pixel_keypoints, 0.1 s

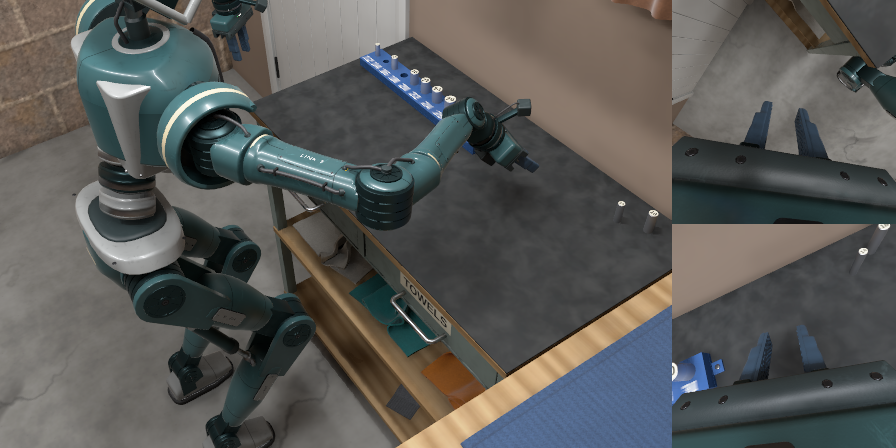R 376 -127 1503, 70 31 64, 33 66 -68, 32. L -235 -428 1887, 14 66 74, -44 71 -55, 30. Base. Camera 1884, -6 -70 -71

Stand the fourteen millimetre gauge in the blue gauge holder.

R674383485703407484716432483 L393179500 B500500500
